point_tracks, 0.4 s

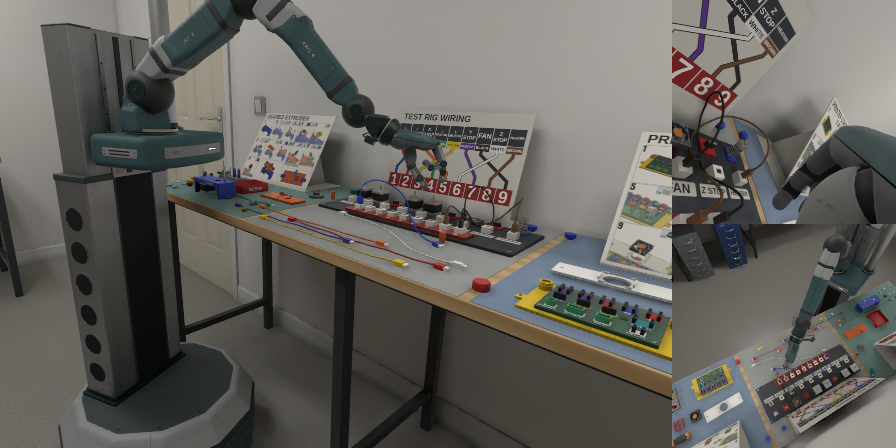R 227 -102 961, 33 94 5, 94 -32 -9, 12, tips 15 27 125, 16 66 125, 6 43 74. Base. Camera 297, 3 -96 -27
0: (415.6, 130.3, 0.954)
1: (425.1, 181.6, 0.962)
2: (438.4, 177.0, 0.959)
3: (0.015, 0.027, 0.125)
4: (0.016, 0.066, 0.125)
5: (0.006, 0.043, 0.074)
base: (0.000, 0.000, 0.000)

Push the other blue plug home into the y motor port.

0: (416.4, 133.6, 0.955)
1: (428.2, 183.2, 0.937)
2: (441.1, 179.1, 0.941)
3: (0.016, 0.027, 0.125)
4: (0.015, 0.066, 0.125)
5: (0.006, 0.043, 0.075)
base: (0.000, 0.000, -0.001)
